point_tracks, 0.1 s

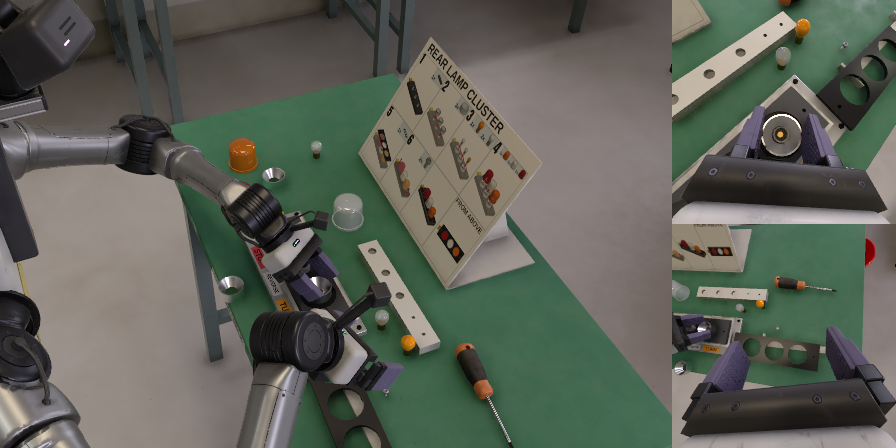R 40 175 1138, 56 19 80, 61 56 -56, 94. L -28 104 1452, 65 73 20, -49 61 -62, 46. Base. Camera 1979, 1 -71 -70
0: (313.6, 342.9, 1.041)
1: (339.0, 323.5, 1.169)
2: (390.7, 377.2, 1.106)
10: (274.0, 232.2, 1.428)
11: (309.7, 294.2, 1.431)
12: (328.5, 269.8, 1.472)
base: (0.000, 0.000, 0.000)

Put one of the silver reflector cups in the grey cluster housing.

0: (313.6, 342.8, 1.041)
1: (339.0, 323.4, 1.170)
2: (390.7, 377.1, 1.106)
10: (274.1, 234.7, 1.432)
11: (310.8, 295.0, 1.438)
12: (327.5, 273.4, 1.474)
